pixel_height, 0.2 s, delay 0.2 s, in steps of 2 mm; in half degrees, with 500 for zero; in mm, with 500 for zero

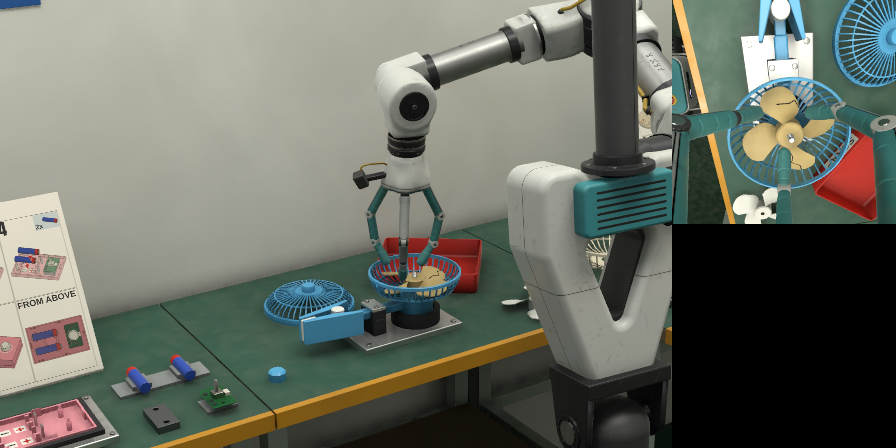R 83 700 1724, -4 99 12, 8 -12 99, 51, tips 0 -32 199, 28 16 200, -28 16 200. Camera 1624, -1 34 94, 100 4 0

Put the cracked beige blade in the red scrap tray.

R414278445496501490501t500500500i500500500m500500500
